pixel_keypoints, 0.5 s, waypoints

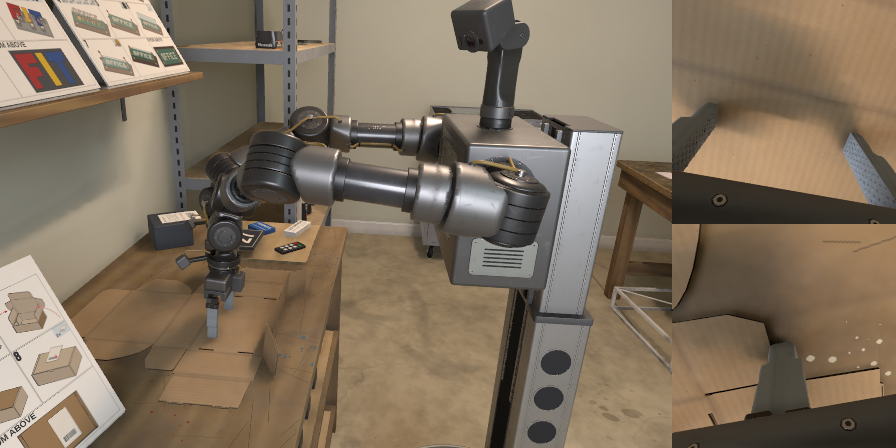R -293 135 1362, -3 94 35, 10 -35 93, 0. L -253 206 1162, -12 93 35, 9 -34 94, 110. Base. Camera 1437, 3 -94 -35

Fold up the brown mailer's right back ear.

R382506493383574493385569493 L387575505394625507376672502 B500500500
